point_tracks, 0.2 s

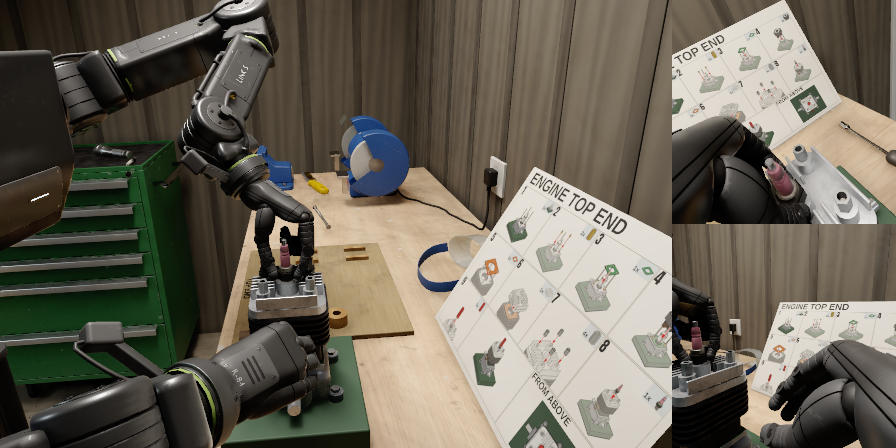R -63 130 476, -2 31 95, 85 -49 18, 11, tips 13 27 105, 18 51 105, 3 51 105, -10 52 102, -23 53 92. L -61 58 603, 2 100 2, -99 1 10, 9, tips 13 -24 104, 13 -54 105, 6 -37 62, -9 -34 55, -18 -33 50. Base. Camera 462, -4 -94 -35
0: (252.9, 348.2, 0.362)
1: (256.2, 364.9, 0.473)
2: (283.9, 348.0, 0.478)
3: (0.013, 0.027, 0.105)
4: (0.018, 0.051, 0.105)
5: (0.003, 0.051, 0.105)
6: (-0.010, 0.052, 0.102)
7: (-0.023, 0.053, 0.092)
10: (283.8, 172.9, 0.601)
11: (274.0, 270.0, 0.604)
12: (297.0, 269.9, 0.602)
13: (0.013, -0.024, 0.104)
14: (0.013, -0.054, 0.105)
15: (0.006, -0.037, 0.062)
16: (-0.009, -0.034, 0.055)
17: (-0.018, -0.033, 0.050)
base: (0.000, 0.000, 0.000)

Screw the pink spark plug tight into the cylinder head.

0: (253.5, 347.1, 0.363)
1: (256.5, 364.3, 0.474)
2: (284.2, 347.3, 0.479)
4: (0.018, 0.051, 0.106)
6: (-0.010, 0.051, 0.102)
7: (-0.023, 0.054, 0.092)
10: (298.9, 172.8, 0.599)
11: (279.9, 267.5, 0.609)
12: (292.8, 270.5, 0.599)
13: (0.014, -0.041, 0.099)
14: (0.016, -0.038, 0.100)
15: (0.006, -0.037, 0.059)
16: (-0.009, -0.034, 0.053)
17: (-0.018, -0.032, 0.048)
